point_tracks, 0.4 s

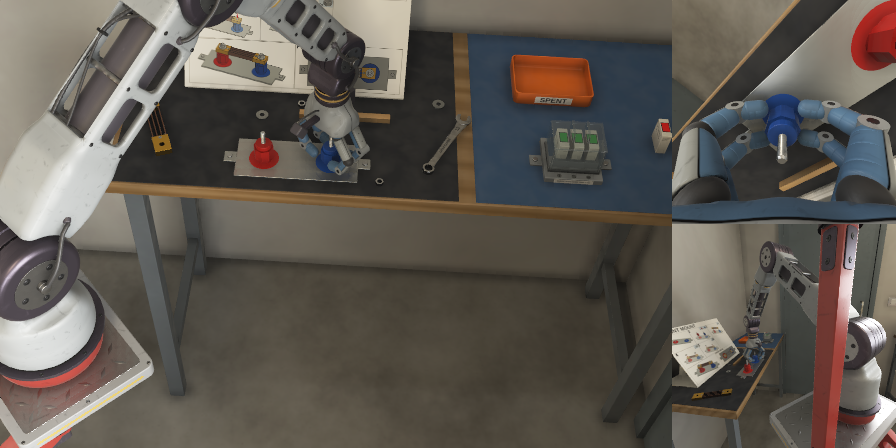R -11 -120 1658, -3 62 78, -74 -54 41, 28, tips 19 -23 130, 18 22 130, -18 23 130, -18 -22 130. Base. Camera 2095, 3 -62 -78
0: (330.7, 107.6, 1.564)
1: (339.0, 162.9, 1.648)
2: (319.2, 149.0, 1.668)
3: (0.019, -0.023, 0.130)
4: (0.018, 0.022, 0.130)
5: (-0.018, 0.023, 0.130)
6: (-0.018, -0.022, 0.130)
base: (0.000, 0.000, 0.000)

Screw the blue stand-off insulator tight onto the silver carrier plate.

0: (330.9, 107.6, 1.564)
1: (340.2, 157.1, 1.656)
2: (318.5, 154.4, 1.659)
3: (0.018, -0.019, 0.130)
4: (0.018, 0.016, 0.130)
5: (-0.018, 0.015, 0.130)
6: (-0.018, -0.016, 0.130)
